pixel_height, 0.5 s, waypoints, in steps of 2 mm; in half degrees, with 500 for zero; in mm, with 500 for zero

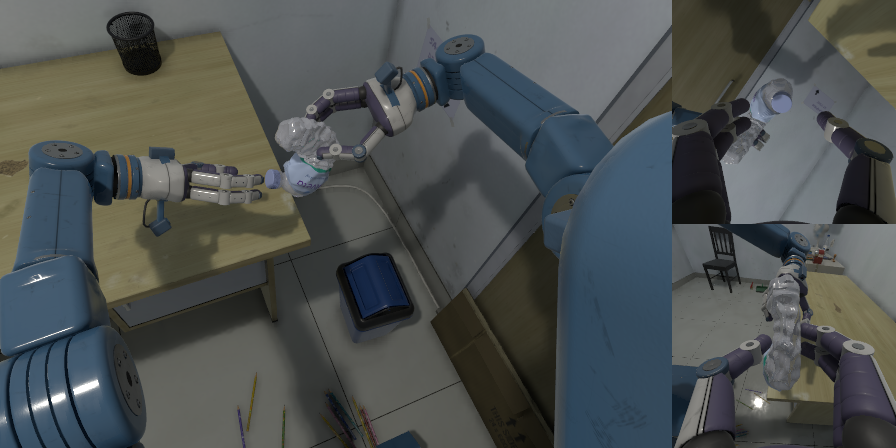R 19 504 463, -87 32 -37, -43 -14 89, 29, tips 0 -22 145, 12 24 146, -12 24 146. L -100 567 429, 86 39 34, -51 52 69, 74, tips 0 46 146, 12 -45 146, -12 -46 147. Camera 1500, 7 85 53, 100 -9 0

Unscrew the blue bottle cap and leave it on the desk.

R319138498500500500485t500510497i500493498m500491498 L256177462500504506469t500483500i500517500m500517500
